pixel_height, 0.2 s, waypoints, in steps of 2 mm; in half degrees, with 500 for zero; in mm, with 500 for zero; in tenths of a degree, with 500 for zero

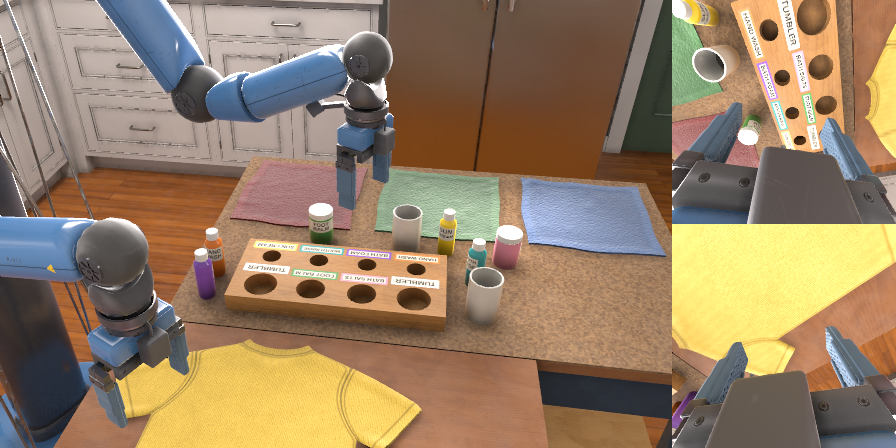R -249 633 545, 0 100 0, -57 0 -82, 94. L 44 540 894, 0 100 0, -57 0 -82, 94. Base. Camera 1541, 0 57 82, 100 1 0

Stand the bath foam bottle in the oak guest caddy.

R148387454 L363186501 B502504486
